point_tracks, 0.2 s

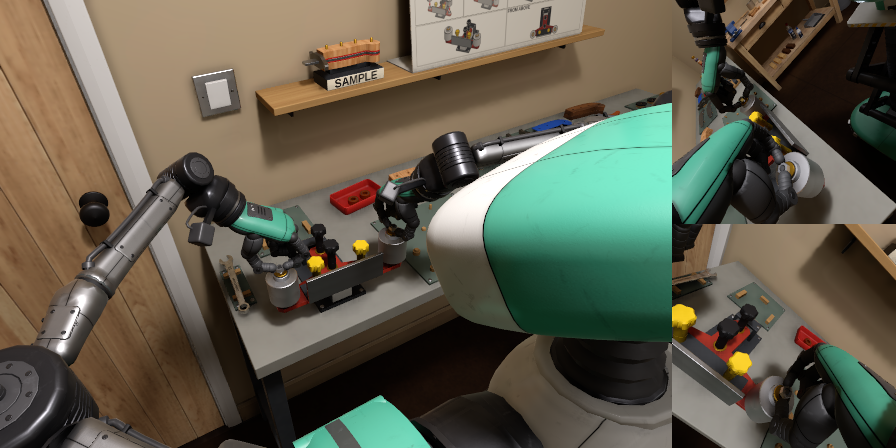R 107 16 780, 4 78 62, -53 -51 68, 7, tips 17 31 106, 18 62 108, 7 44 64, -10 42 57, -22 41 52. L -94 79 707, 5 78 62, -98 17 -14, 2, tips 18 -36 105, 18 -60 106, 7 -45 63, -10 -42 57, -22 -41 52. Base. Camera 627, -5 -79 -62
0: (396.2, 176.1, 0.705)
1: (397.6, 235.3, 0.771)
2: (388.6, 227.8, 0.789)
3: (0.017, 0.031, 0.106)
4: (0.018, 0.062, 0.108)
5: (0.007, 0.044, 0.064)
6: (-0.010, 0.042, 0.057)
7: (-0.022, 0.041, 0.052)
10: (268.4, 213.3, 0.632)
11: (272.4, 271.3, 0.706)
12: (285.3, 269.0, 0.709)
13: (0.018, -0.036, 0.105)
14: (0.018, -0.060, 0.106)
15: (0.007, -0.045, 0.063)
16: (-0.010, -0.042, 0.057)
17: (-0.022, -0.041, 0.052)
base: (0.000, 0.000, 0.000)

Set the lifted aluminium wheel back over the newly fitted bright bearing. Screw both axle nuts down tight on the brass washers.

0: (396.1, 177.2, 0.705)
1: (394.2, 235.8, 0.772)
2: (392.0, 228.9, 0.788)
3: (0.018, 0.042, 0.101)
4: (0.020, 0.051, 0.103)
5: (0.007, 0.045, 0.063)
6: (-0.011, 0.042, 0.056)
7: (-0.022, 0.041, 0.051)
10: (269.1, 214.5, 0.635)
11: (274.8, 270.1, 0.713)
12: (285.9, 271.8, 0.708)
13: (0.018, -0.045, 0.101)
14: (0.020, -0.053, 0.104)
16: (-0.010, -0.042, 0.056)
17: (-0.021, -0.041, 0.051)
